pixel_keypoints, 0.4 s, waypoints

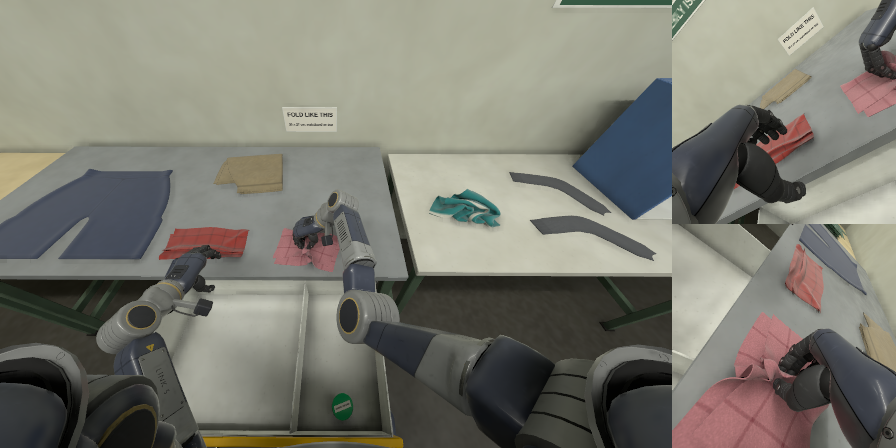R -100 77 770, -2 64 77, -99 -11 7, 1, tips 16 40 122, 21 57 125, 4 56 124, -13 54 122, -28 55 109. L -339 131 619, 1 30 95, 1 95 -30, 69, tips 15 -5 124, 21 -89 125, 4 -89 125, -13 -90 121, -27 -92 108. Base. Head 0 50. Camera 1494, 0 -64 -77

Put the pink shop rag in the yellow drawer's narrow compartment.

R467498497472531497469531496t502520492i500487495m500493497r500497500l500498500 L349561501375596499380543503t500500500i500500500m500500500r500501500l500500500 B500500500
